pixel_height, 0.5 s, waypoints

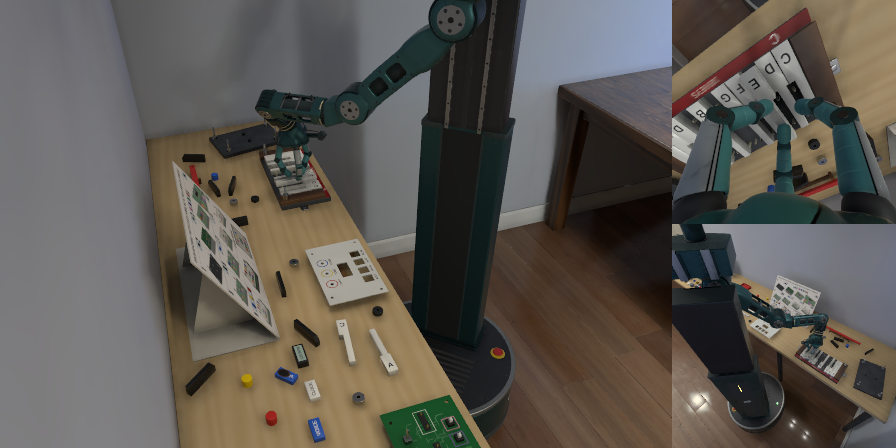R -149 884 1527, 3 99 -11, -68 -6 -73, 30, tips 0 -24 152, 20 12 153, -20 11 152. Base. Camera 954, -2 58 82, 100 3 0

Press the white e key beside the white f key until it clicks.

R295171072501499501501t500500500i500500500m500500500 B500500500
